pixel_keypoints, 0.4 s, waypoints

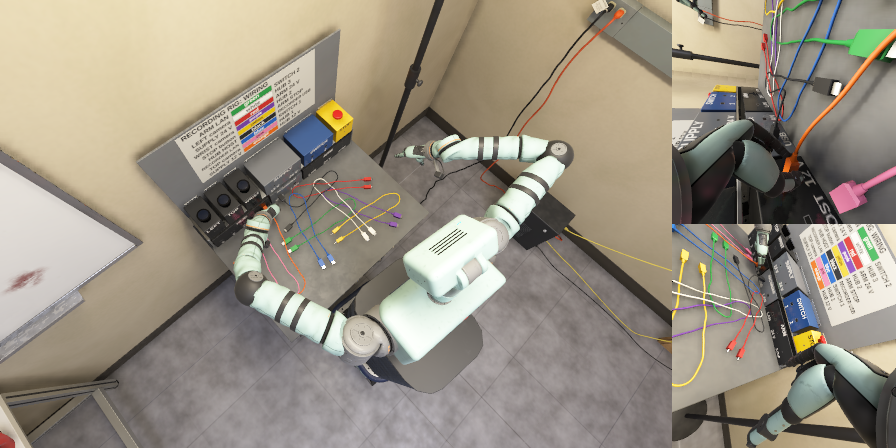R 268 -236 1282, 2 10 99, -95 -30 5, 61, tips 13 -11 103, 13 89 104, 5 37 63. L -263 -52 1351, -44 -12 89, -73 63 -28, 12, tips 14 -22 104, 13 -56 105, 6 -38 54. Base. Camera 1304, 6 -34 -94

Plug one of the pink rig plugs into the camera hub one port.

R578387500581407500562399500t500500500i500500500m500500500 L441484494428484493437474495t499501501i499498501m500500507 B500500500
